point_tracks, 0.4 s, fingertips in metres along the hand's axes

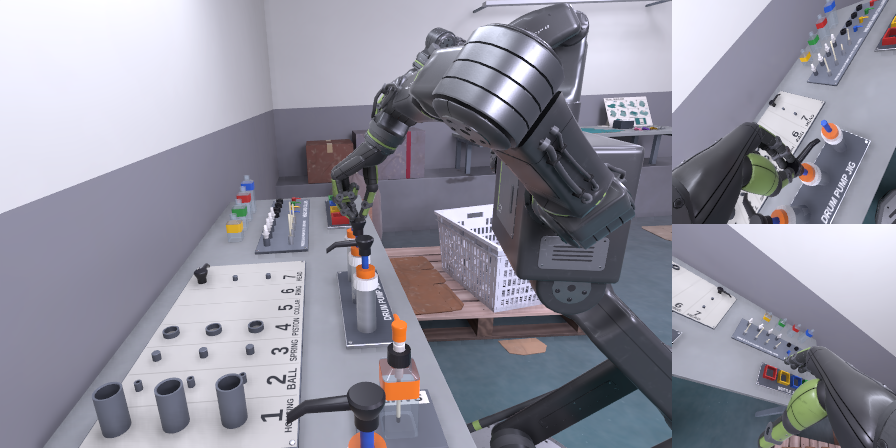R 183 -298 1128, 4 95 31, -98 -2 20, 96, tips 15 -12 123, 21 106 124, 4 106 125, -13 107 122, -28 104 102. L 43 -24 762, 9 95 30, 91 4 -41, 5, tips 15 -39 124, 24 -59 127, 7 -58 127, -10 -40 66, -22 -39 59. Base. Camera 413, -4 -95 -31
0: (399.8, 73.3, 1.090)
1: (420.2, 117.7, 1.116)
2: (379.0, 119.0, 1.139)
3 thumb: (0.015, -0.012, 0.123)
4 index: (0.021, 0.106, 0.124)
5 middle: (0.004, 0.106, 0.125)
6 ring: (-0.013, 0.107, 0.122)
7 little: (-0.028, 0.104, 0.102)
10: (352.5, 147.8, 0.726)
11: (363.7, 210.8, 0.757)
12: (351.6, 210.4, 0.767)
13 thumb: (0.015, -0.039, 0.124)
14 index: (0.024, -0.059, 0.127)
15 middle: (0.007, -0.058, 0.127)
16 ring: (-0.010, -0.040, 0.066)
17 little: (-0.022, -0.039, 0.059)
base: (0.000, 0.000, 0.000)

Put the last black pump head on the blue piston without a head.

0: (399.7, 73.4, 1.091)
1: (420.2, 117.7, 1.117)
2: (378.9, 119.0, 1.140)
10: (352.8, 144.1, 0.726)
11: (363.6, 207.4, 0.757)
12: (352.0, 207.1, 0.766)
13 thumb: (0.015, -0.038, 0.124)
14 index: (0.024, -0.057, 0.126)
15 middle: (0.007, -0.056, 0.126)
16 ring: (-0.010, -0.040, 0.067)
17 little: (-0.021, -0.039, 0.059)
